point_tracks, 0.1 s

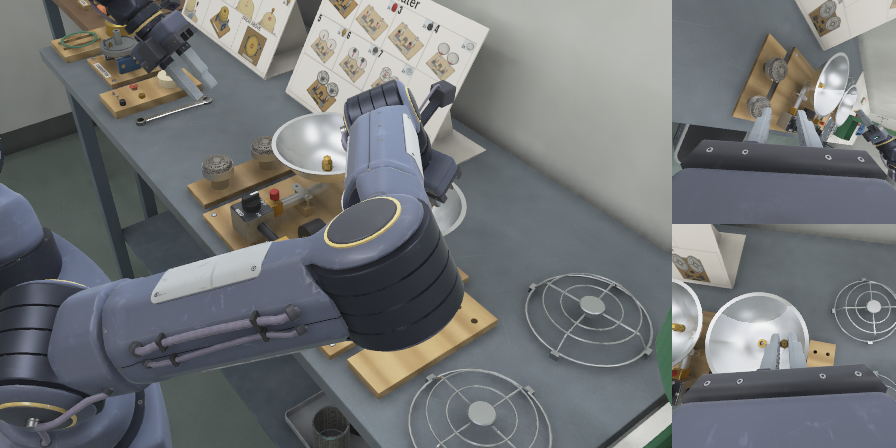R 133 -41 975, 36 35 86, 77 41 -49, 11. L -229 -233 1196, 62 73 29, 67 -29 -68, 35. Base. Camera 765, -1 -76 -65
0: (406.4, 156.2, 0.872)
1: (420.9, 189.2, 0.983)
2: (439.7, 197.8, 0.968)
10: (152.1, 29.6, 1.161)
11: (209.6, 79.6, 1.177)
12: (192.1, 93.4, 1.215)
base: (0.000, 0.000, 0.000)

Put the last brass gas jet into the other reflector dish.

0: (382.3, 151.0, 0.906)
1: (408.0, 187.4, 1.010)
2: (418.3, 193.8, 0.999)
10: (152.2, 29.9, 1.162)
11: (209.6, 79.9, 1.177)
12: (192.2, 93.7, 1.215)
